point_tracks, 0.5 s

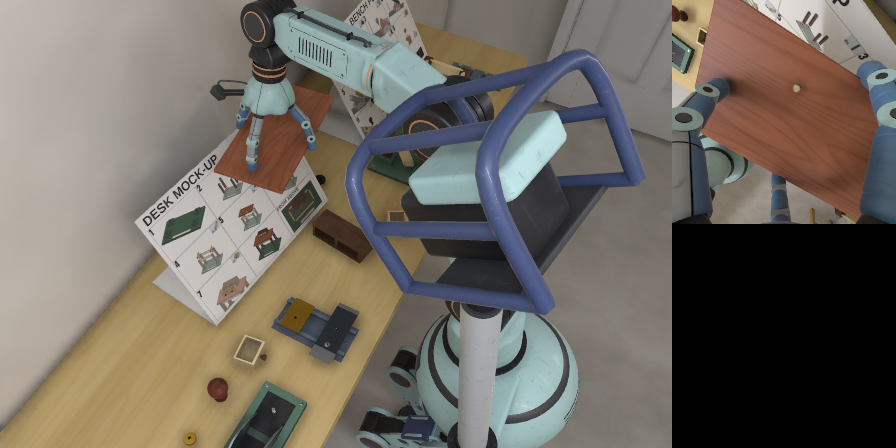R -132 -155 1150, -10 71 69, 35 -63 69, 139, tips 0 -65 151, 75 33 145, -77 36 144. Base. Camera 1167, 1 -59 -80
0: (267.8, 88.8, 1.067)
1: (247.8, 165.9, 1.095)
2: (283.5, 121.9, 1.205)
3: (0.000, -0.065, 0.151)
4: (0.075, 0.033, 0.145)
5: (-0.077, 0.036, 0.144)
base: (0.000, 0.000, 0.000)

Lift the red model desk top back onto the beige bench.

0: (223.8, 128.0, 1.002)
1: (210.5, 207.5, 1.034)
2: (242.0, 159.7, 1.136)
4: (0.049, 0.029, 0.152)
5: (-0.052, 0.031, 0.150)
